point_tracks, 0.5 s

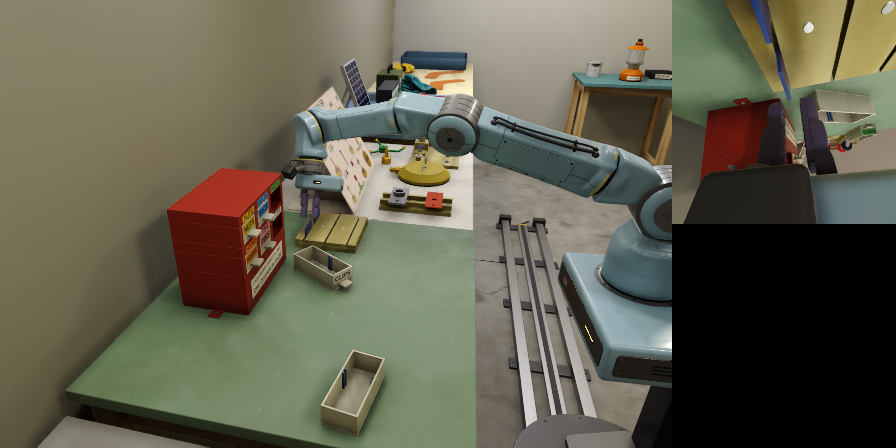R -68 -27 1129, -9 100 4, 97 9 -22, 14. Base. Camera 552, -1 -89 -45
0: (309.8, 159.0, 1.124)
1: (298.3, 210.7, 1.132)
2: (312.5, 212.0, 1.125)
base: (0.000, 0.000, 0.000)

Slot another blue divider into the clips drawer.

0: (309.9, 162.7, 1.128)
1: (298.3, 214.1, 1.136)
2: (312.5, 215.5, 1.129)
